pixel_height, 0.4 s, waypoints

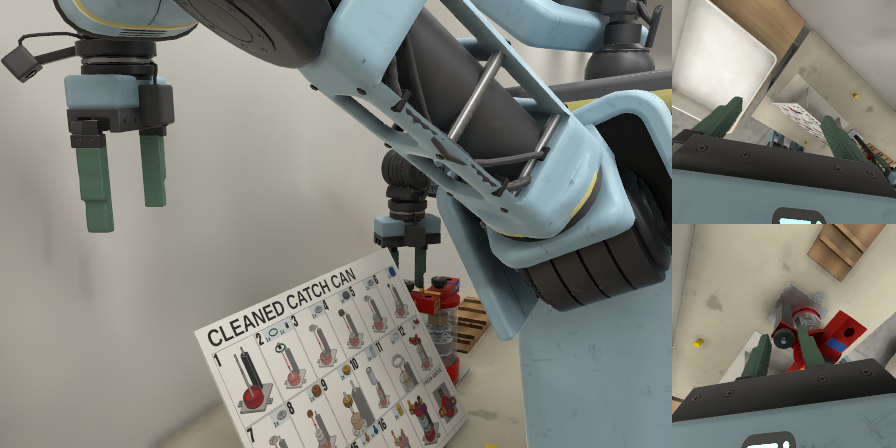R 124 341 1050, 0 100 0, 96 0 27, 38. L -200 104 569, 0 100 0, 10 0 99, 110. Base. Camera 515, 0 21 98, 100 2 0

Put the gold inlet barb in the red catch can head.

R404263185500496500500 L129204411 B500500500
